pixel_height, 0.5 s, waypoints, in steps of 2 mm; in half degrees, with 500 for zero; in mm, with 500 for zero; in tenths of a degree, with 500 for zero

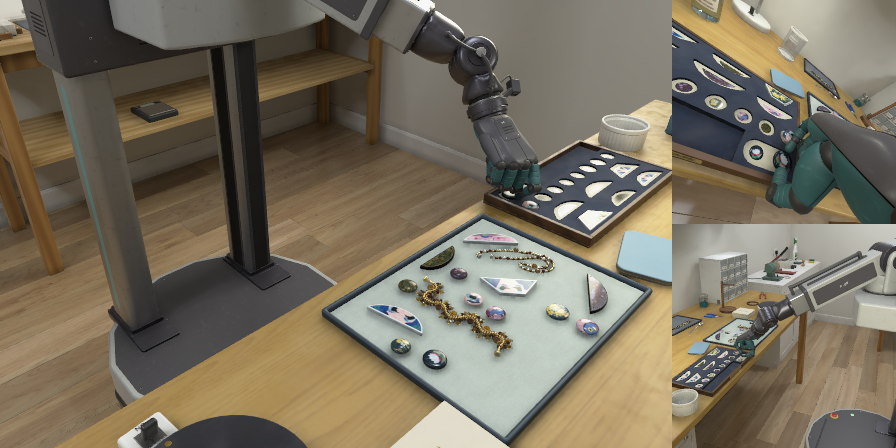R 291 470 841, 1 100 0, 48 0 -88, 8, tips 17 28 104, 18 68 105, 7 33 70, -8 29 66, -16 31 56. Base. Camera 1234, 0 53 85, 100 0 0

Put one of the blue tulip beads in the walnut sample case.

R508184395500503500509t500493501i499504501m500501510r500501507l499500508 B500500500
